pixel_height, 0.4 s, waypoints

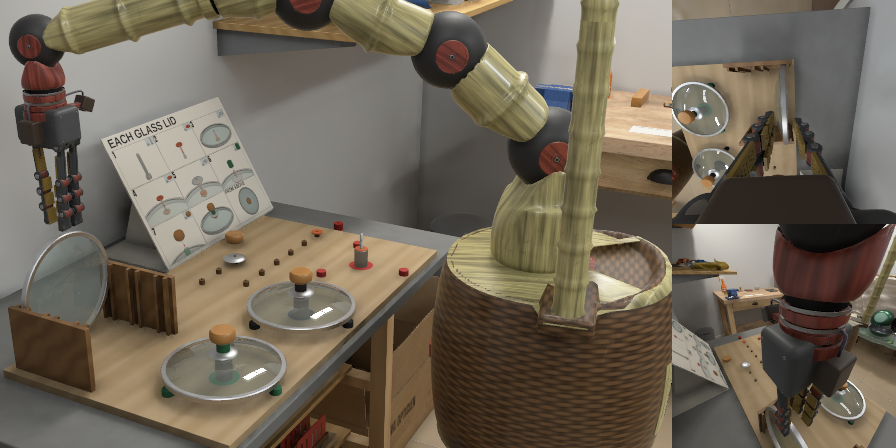R -445 520 1361, 1 100 0, -88 1 47, 30. Base. Camera 772, 0 37 93, 100 -1 0

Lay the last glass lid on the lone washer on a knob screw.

R058215247500499501500 B500500500
